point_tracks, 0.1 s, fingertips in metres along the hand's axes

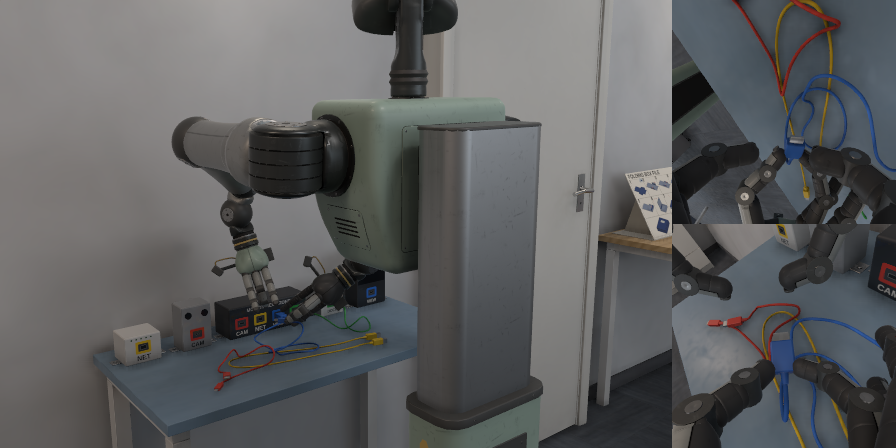R -109 226 1647, -79 61 -7, -6 4 100, 12, tips 0 -16 143, 23 78 145, 0 14 145, -23 77 145. L -167 196 1628, 30 95 -1, -14 5 99, 36, tips 0 28 129, 23 -101 130, 0 -26 131, -23 -102 129. Base. Camera 1423, -1 -98 -20
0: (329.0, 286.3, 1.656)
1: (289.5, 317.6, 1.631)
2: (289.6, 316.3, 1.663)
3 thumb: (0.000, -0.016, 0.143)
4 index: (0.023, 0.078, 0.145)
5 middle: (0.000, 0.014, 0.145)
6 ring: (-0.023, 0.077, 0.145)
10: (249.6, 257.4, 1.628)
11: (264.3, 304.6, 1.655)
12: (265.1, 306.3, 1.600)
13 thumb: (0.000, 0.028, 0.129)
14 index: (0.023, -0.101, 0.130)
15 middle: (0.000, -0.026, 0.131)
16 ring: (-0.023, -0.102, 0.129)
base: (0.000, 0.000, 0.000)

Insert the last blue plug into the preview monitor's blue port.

0: (338.3, 280.9, 1.661)
1: (298.6, 311.2, 1.650)
2: (299.2, 310.3, 1.670)
3 thumb: (0.000, 0.019, 0.121)
5 middle: (0.000, -0.035, 0.105)
6 ring: (-0.023, 0.078, 0.145)
10: (231.8, 260.1, 1.589)
11: (246.6, 307.5, 1.623)
12: (249.3, 310.1, 1.569)
14 index: (0.023, -0.103, 0.129)
